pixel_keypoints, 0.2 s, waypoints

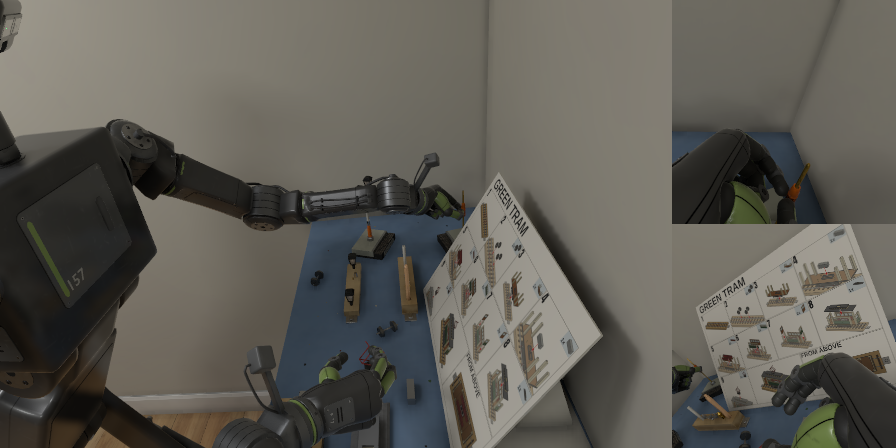R 33 199 669, 14 -17 97, 99 -7 -15, 30, tips 15 24 124, 24 69 125, 6 69 126, -10 40 66, -21 39 59. L 297 -26 1062, 85 47 22, -4 47 -88, 0, tips 18 -35 107, 19 -53 108, 7 -43 68, -10 -41 61, -22 -40 55. Base. Camera 635, -14 -86 -49

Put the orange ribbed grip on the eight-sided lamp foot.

R512766498502699499539698498t500500500i500500500m500500500r500500500l500500500 L591444499625496509624490509t500497499i501502499m500500500r500500500l501500499 B500500500
